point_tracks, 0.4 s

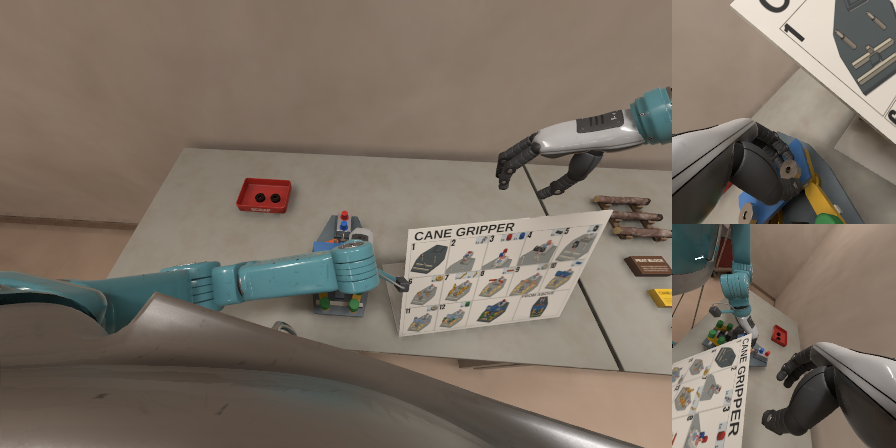R 317 -64 412, 0 53 85, -89 -38 24, 44, tips 15 17 124, 24 76 125, 7 76 125. L 59 86 602, 0 54 84, -13 83 -54, 22, tips 15 -28 124, 24 -66 125, 6 -65 125. Base. Head 16 57. Camera 1424, 0 -54 -84
0: (586.2, 121.6, 0.310)
1: (545.1, 191.6, 0.404)
2: (504.1, 178.4, 0.419)
3: (0.015, 0.017, 0.124)
4: (0.024, 0.076, 0.125)
5: (0.007, 0.076, 0.125)
10: (363.8, 233.3, 0.501)
11: (358.3, 266.0, 0.591)
12: (359.7, 250.4, 0.613)
13: (0.015, -0.028, 0.124)
14: (0.024, -0.066, 0.125)
15: (0.006, -0.065, 0.125)
base: (0.000, 0.000, 0.000)
head: (0.278, 1.001)

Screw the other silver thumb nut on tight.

0: (585.8, 121.4, 0.310)
1: (544.8, 191.4, 0.404)
2: (503.9, 178.4, 0.419)
5: (0.007, 0.077, 0.125)
10: (364.2, 233.0, 0.502)
11: (354.7, 261.0, 0.598)
12: (363.3, 254.9, 0.607)
13: (0.017, -0.047, 0.118)
14: (0.023, -0.057, 0.123)
15: (0.006, -0.056, 0.122)
